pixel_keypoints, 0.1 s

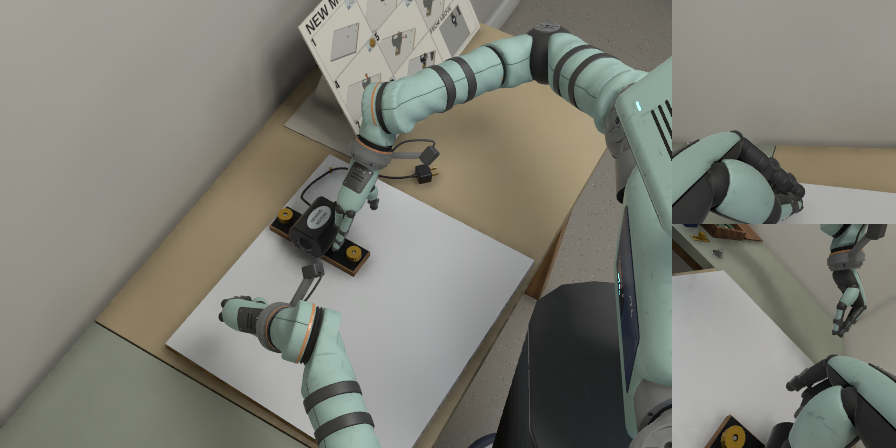R 29 2 1492, 0 58 81, -61 64 -47, 60, tips 13 -10 103, 13 87 104, 5 36 62. L -125 115 1373, 2 -5 100, 100 2 -1, 0, tips 12 -36 104, 19 -42 105, 4 -41 105. Base. Camera 1336, 0 -58 -82

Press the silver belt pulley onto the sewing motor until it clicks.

R519429500t500501500i500501499m500500501 L403637500419619500405618500t501498500i500502499m500501500 B500500500
